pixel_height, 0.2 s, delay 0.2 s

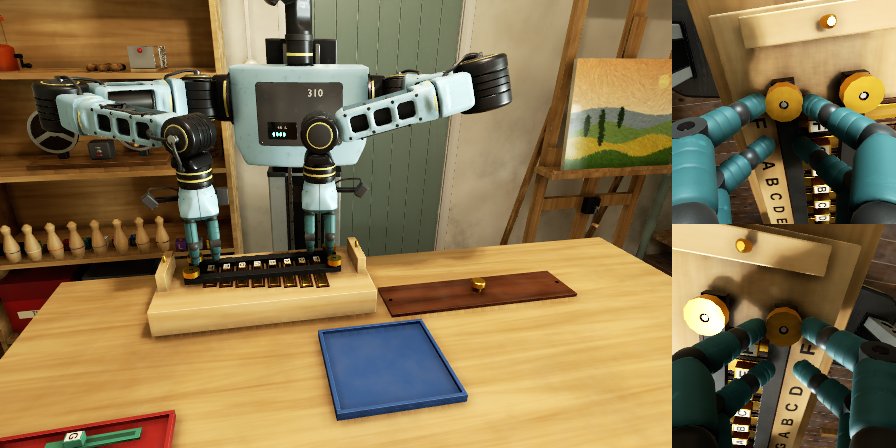R -245 359 684, 0 100 0, -36 0 93, 23, tips 18 -19 131, 19 19 131, -19 15 129, -19 -15 129. L -29 360 725, 0 100 1, 5 1 -100, 23, tips 18 19 131, 19 -20 131, -19 -15 129, -19 15 129. Base. Camera 442, 0 40 92, 100 -1 0

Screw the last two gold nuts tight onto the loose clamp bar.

R203252082500502500481t500536478i500451461m500456465r500544465 L319243081500500500481t500465478i500549462m500544465r500456465
